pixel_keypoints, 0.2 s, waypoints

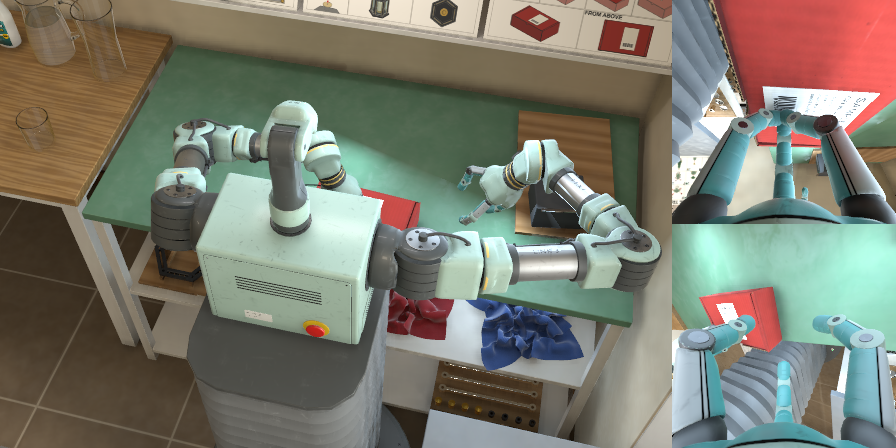R 301 -43 1783, -42 34 84, 42 89 -15, 73, tips 0 -45 147, 39 22 146, -39 22 146. L 48 -1 1864, 35 64 68, -24 -64 73, 0, tips 0 2 144, 2 -7 145, -7 -4 148. Base. Camera 1553, -1 -62 -79

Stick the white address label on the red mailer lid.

R667438500624439501645500500t500500500i500500500m500500500 L501442497515480507523510487t500473479i466525463m540523458 B500500500
